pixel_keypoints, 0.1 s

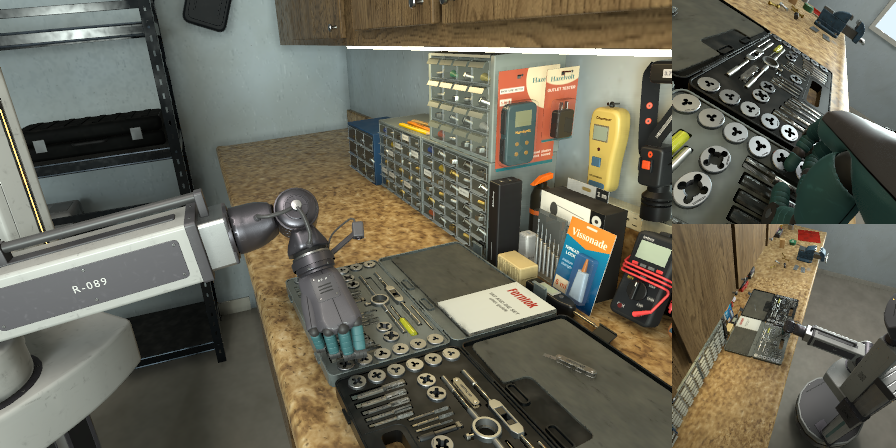R 28 195 720, 23 89 40, 26 34 -90, 1, tips 18 33 104, 18 63 104, 7 36 86, -8 31 76, -18 31 68. Camera 470, -9 -92 -37

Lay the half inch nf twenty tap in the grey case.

R499593500516685503521699498t500500500i498501501m500500500r500500501l500501502
